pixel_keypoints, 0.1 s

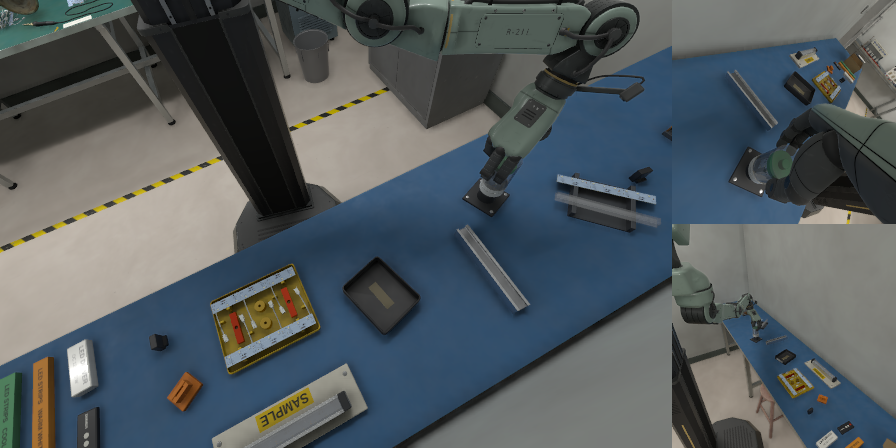R 368 -129 660, 18 32 93, -73 67 -9, 49, tips 20 20 149, 31 88 150, 8 89 150, -14 51 67. Camera 689, -9 -47 -88

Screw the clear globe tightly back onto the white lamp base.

R689360502679394500654426503t501501500i500501500m500501500r500500500
